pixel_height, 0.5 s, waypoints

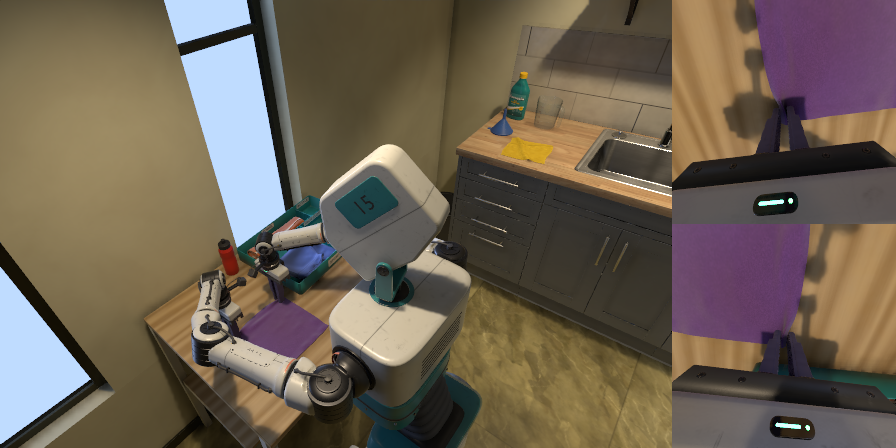R -287 1118 1004, 2 100 -2, -75 3 66, 13. L -420 1118 842, 4 100 -3, 78 -5 -63, 13. Base. Camera 1132, -4 62 79, 100 7 0

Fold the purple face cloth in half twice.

R280298011500500500493 L236337010500500500494 B500500500
